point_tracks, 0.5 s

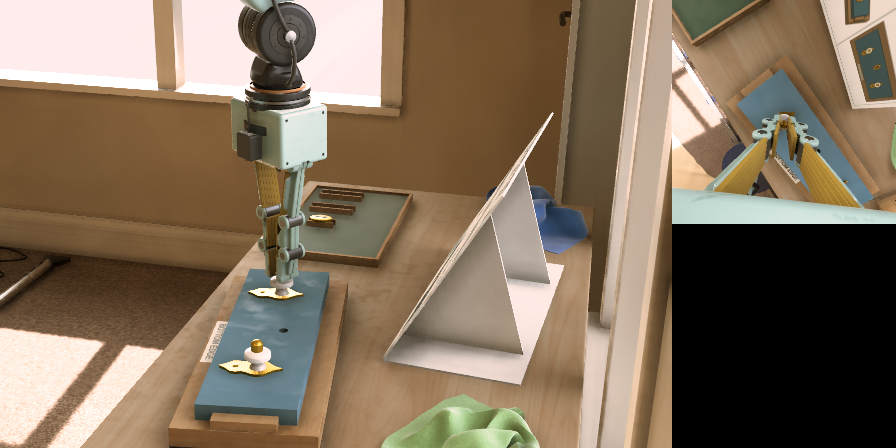R -79 55 1499, 0 93 37, 64 29 -71, 14. Base. Camera 705, 1 -93 -37
0: (278.8, 183.1, 1.454)
1: (273.4, 257.5, 1.511)
2: (287.5, 264.7, 1.487)
base: (0.000, 0.000, 0.000)

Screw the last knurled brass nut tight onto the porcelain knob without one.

0: (279.8, 183.9, 1.455)
1: (281.7, 259.1, 1.508)
2: (279.7, 264.7, 1.490)
